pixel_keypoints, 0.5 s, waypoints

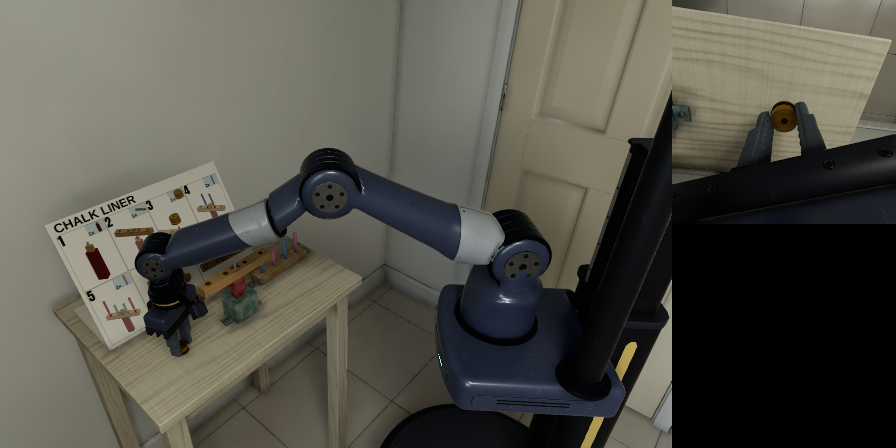R -317 246 1000, 1 84 54, -30 52 -80, 26. Base. Camera 813, 0 -84 -54

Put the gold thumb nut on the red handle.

R336553476346621467350630489
